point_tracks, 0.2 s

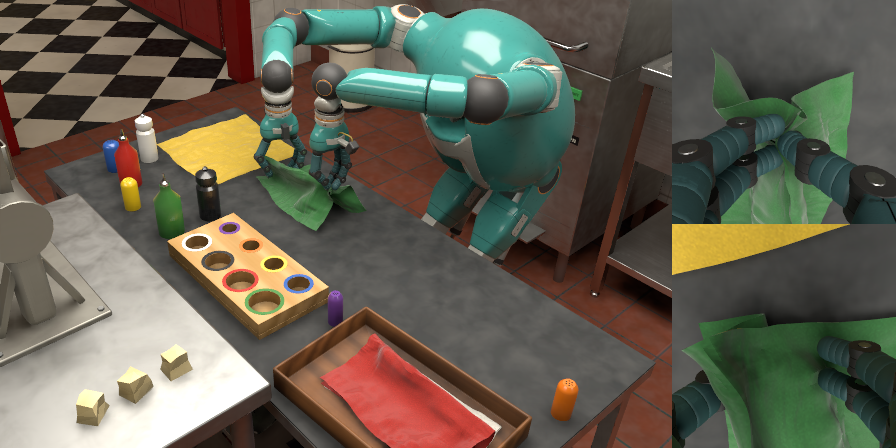R -131 -131 1704, -1 82 58, 90 -25 36, 42, tips 0 -30 146, 12 29 147, -12 30 147. L -15 -89 1547, -1 82 58, -79 35 -51, 0, tips 0 5 146, 12 -8 147, -12 -7 148. Base. Camera 902, 0 -82 -57
0: (278.0, 122.3, 1.635)
1: (267.7, 170.6, 1.693)
2: (292.1, 164.8, 1.716)
3: (0.000, -0.030, 0.146)
4: (0.012, 0.029, 0.147)
5: (-0.012, 0.030, 0.147)
10: (328.4, 132.0, 1.478)
11: (324.3, 183.1, 1.542)
12: (331.7, 180.1, 1.552)
13: (0.000, 0.005, 0.146)
14: (0.012, -0.008, 0.147)
15: (-0.012, -0.007, 0.148)
base: (0.000, 0.000, 0.000)

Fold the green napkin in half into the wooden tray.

0: (279.4, 121.9, 1.637)
1: (270.8, 169.8, 1.696)
2: (291.7, 164.8, 1.716)
3: (0.000, -0.025, 0.146)
4: (0.012, 0.024, 0.147)
5: (-0.012, 0.025, 0.147)
13: (0.000, -0.004, 0.141)
14: (0.012, -0.001, 0.144)
15: (-0.012, 0.000, 0.144)
